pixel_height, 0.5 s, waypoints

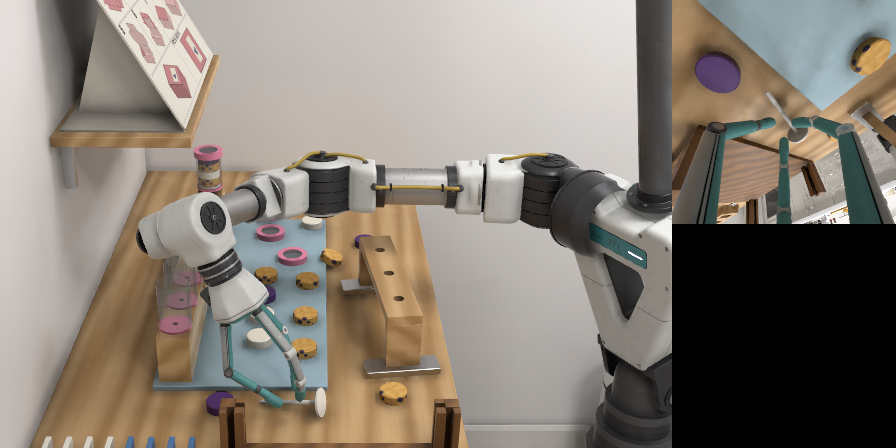R -56 832 1149, 46 88 -15, 87 -41 26, 29, tips 0 -21 200, 17 10 200, -18 10 199. Base. Camera 868, 1 43 90, 100 -1 0

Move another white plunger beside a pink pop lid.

R254344109520548533499t500501500i500500500m500500500 B500500500
